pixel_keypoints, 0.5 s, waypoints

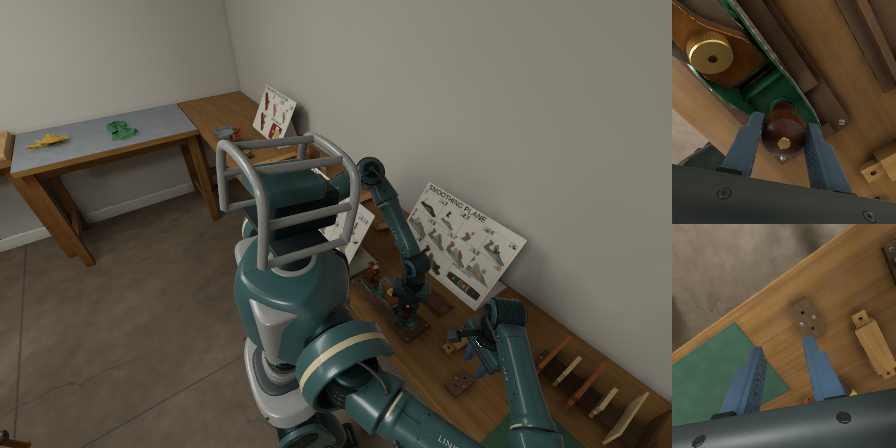R 331 337 776, -2 76 65, -24 -63 74, 35. L 235 279 1070, 1 77 64, 96 17 -21, 38. Base. Camera 1826, 0 -76 -65

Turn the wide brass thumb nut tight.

R652668500 L576589501575631493565617508 B500500500
